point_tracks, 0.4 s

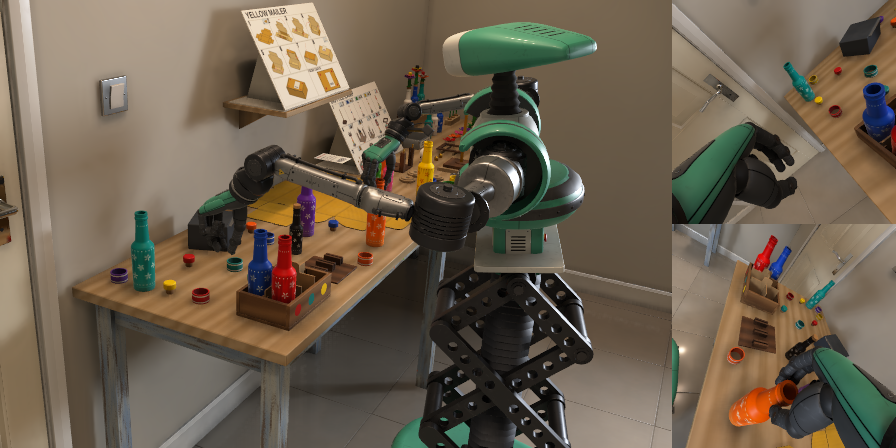R 118 -104 2057, -5 93 37, -80 18 -57, 23, tips 16 28 124, 23 67 125, 6 65 125, -10 40 62, -21 39 56. L -215 42 1456, -6 93 37, 84 24 -49, 13, tips 15 -33 124, 24 -61 125, 6 -61 125, -10 -40 66, -21 -40 59. Base. Camera 822, 5 -93 -36
0: (380.8, 143.2, 2.013)
1: (383.7, 184.1, 2.070)
2: (371.7, 186.5, 2.045)
3: (0.016, 0.028, 0.124)
4: (0.023, 0.067, 0.125)
5: (0.006, 0.065, 0.125)
6: (-0.010, 0.040, 0.062)
7: (-0.021, 0.039, 0.056)
10: (225.3, 186.4, 1.412)
11: (231.6, 246.6, 1.448)
12: (218.8, 242.3, 1.464)
13: (0.015, -0.033, 0.124)
14: (0.024, -0.061, 0.125)
15: (0.006, -0.061, 0.125)
16: (-0.010, -0.040, 0.066)
17: (-0.021, -0.040, 0.059)
base: (0.000, 0.000, 0.000)

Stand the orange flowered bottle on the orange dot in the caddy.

0: (372.7, 130.1, 1.960)
1: (373.8, 172.9, 2.012)
2: (365.5, 174.3, 1.997)
3: (0.017, 0.050, 0.117)
4: (0.022, 0.056, 0.122)
5: (0.005, 0.054, 0.120)
6: (-0.010, 0.041, 0.057)
7: (-0.021, 0.040, 0.053)
10: (225.2, 186.4, 1.412)
11: (231.6, 246.7, 1.448)
12: (218.8, 242.4, 1.464)
